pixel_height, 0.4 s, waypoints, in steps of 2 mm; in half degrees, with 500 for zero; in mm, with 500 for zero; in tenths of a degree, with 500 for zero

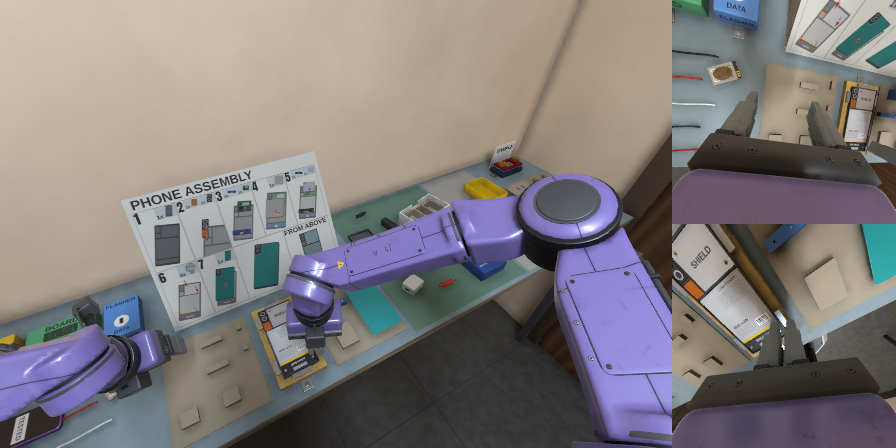R -39 602 316, -1 100 2, 100 1 9, 10. L -309 540 261, -8 87 48, 89 -15 43, 70. Base. Camera 1449, 0 66 75, 100 0 0

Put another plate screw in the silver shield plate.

R334303422498462498501 L156356455500500500500 B500500500
